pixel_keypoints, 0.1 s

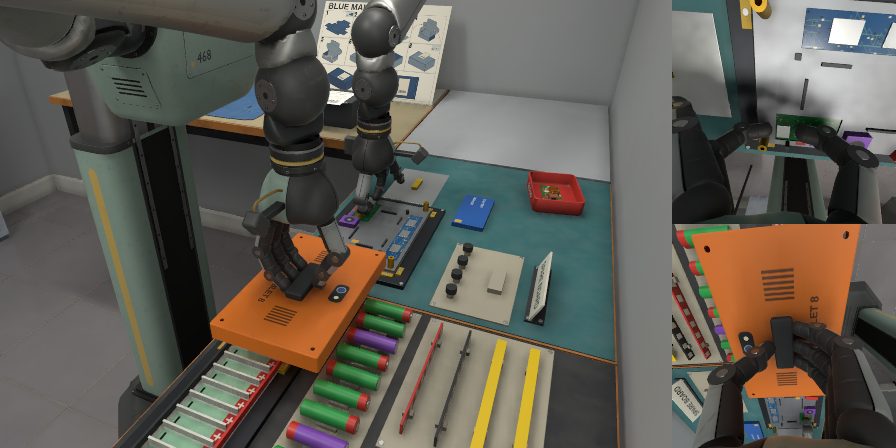R -39 62 637, 3 86 50, -91 -19 37, 18, tips 0 -19 145, 23 17 146, 0 17 146, -23 17 146. L 68 -36 959, 2 83 55, -42 51 -75, 23, tips 0 21 129, 23 -101 131, 0 -20 131, -23 -102 129. Base. Camera 467, -1 -86 -50

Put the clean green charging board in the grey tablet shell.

R463444500477575504460568495t500519492i500489496m500490497r500487495 L536378495532473497538458494t500500500i500498497m500500500r500500500 B500500500
